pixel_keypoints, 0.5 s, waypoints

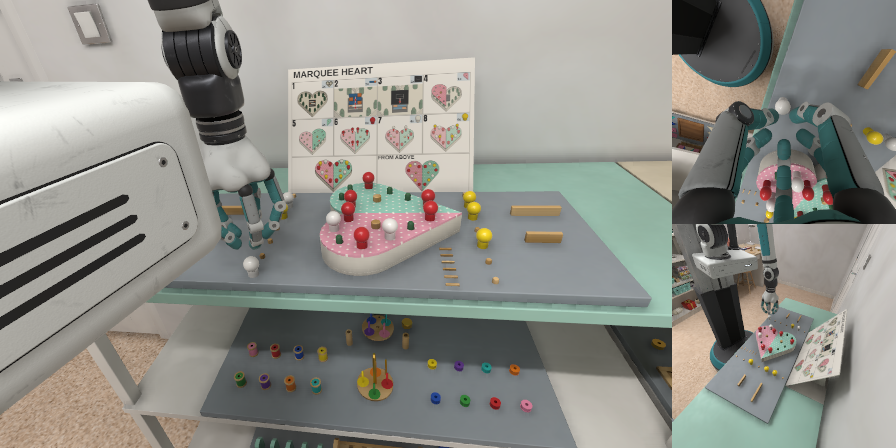R -134 14 542, 8 85 52, 66 -44 61, 32, tips 0 -24 146, 23 -8 147, 14 20 147, -14 19 146, -23 -7 147. Base. Camera 1179, -8 -85 -52

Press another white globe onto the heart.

R392425519395544514425519519t500501500i500500500m500500500r500500500l500500500 B500500500
